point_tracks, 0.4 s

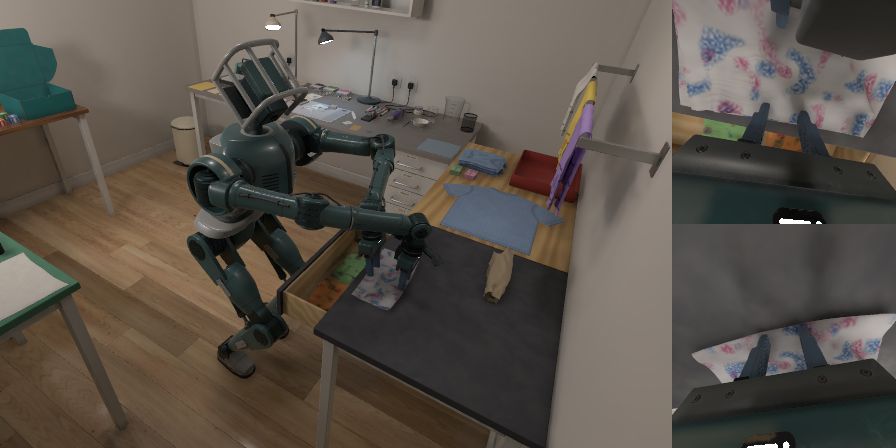R 213 175 1212, -8 81 58, -48 48 -74, 40. L 121 141 1252, 9 87 49, -48 47 -74, 40. Base. Camera 1592, 6 -82 -57
0: (411.0, 249.6, 1.142)
1: (406.8, 273.8, 1.234)
2: (400.0, 285.1, 1.190)
10: (371.1, 235.1, 1.193)
11: (368.7, 272.2, 1.229)
12: (376.4, 261.9, 1.274)
base: (0.000, 0.000, 0.000)

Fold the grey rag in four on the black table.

0: (410.8, 251.9, 1.146)
1: (406.1, 276.0, 1.237)
2: (399.8, 286.6, 1.196)
10: (371.1, 236.6, 1.195)
11: (369.0, 273.2, 1.233)
12: (376.1, 263.6, 1.274)
